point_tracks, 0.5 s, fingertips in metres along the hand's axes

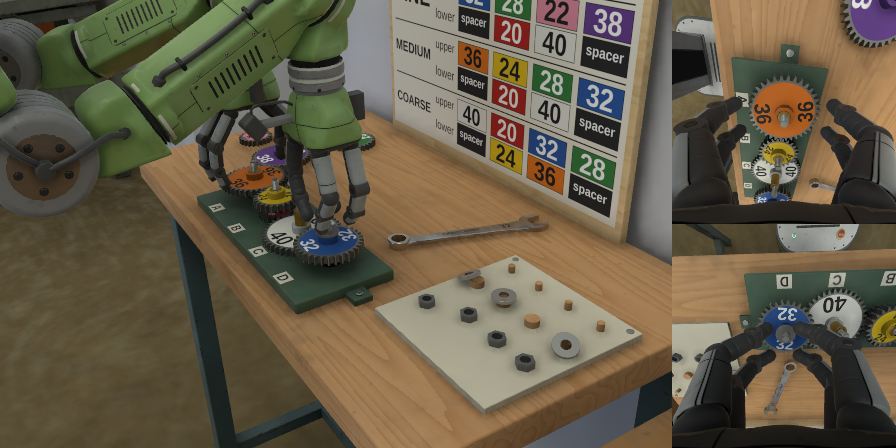R -9 -14 841, 7 88 47, -47 -38 79, 21, tips 19 -19 147, 18 18 147, -18 18 147, -18 -18 147. L -118 -84 1029, 8 88 46, 83 -31 46, 94, tips 18 55 147, 18 -55 146, -18 -55 147, -18 55 146. Base. Camera 466, -7 -88 -47
0: (318.8, 112.2, 0.785)
1: (335.3, 217.2, 0.825)
2: (318.8, 204.1, 0.857)
3 thumb: (0.019, -0.019, 0.147)
4 index: (0.018, 0.018, 0.147)
5 middle: (-0.018, 0.018, 0.147)
6 ring: (-0.018, -0.018, 0.147)
10: (241.0, 81.7, 0.974)
11: (286.9, 153.0, 1.055)
12: (216.2, 175.0, 1.003)
13 thumb: (0.018, 0.055, 0.147)
14 index: (0.018, -0.055, 0.146)
15 middle: (-0.018, -0.055, 0.147)
16 ring: (-0.018, 0.055, 0.146)
base: (0.000, 0.000, 0.000)

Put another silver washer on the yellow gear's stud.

0: (410.5, 113.3, 0.735)
1: (423.3, 225.1, 0.775)
2: (402.1, 210.7, 0.807)
4 index: (0.018, 0.019, 0.147)
5 middle: (-0.018, 0.019, 0.147)
6 ring: (-0.018, -0.019, 0.147)
10: (240.9, 81.7, 0.974)
11: (287.1, 153.0, 1.056)
12: (216.0, 175.1, 1.003)
13 thumb: (0.018, 0.056, 0.147)
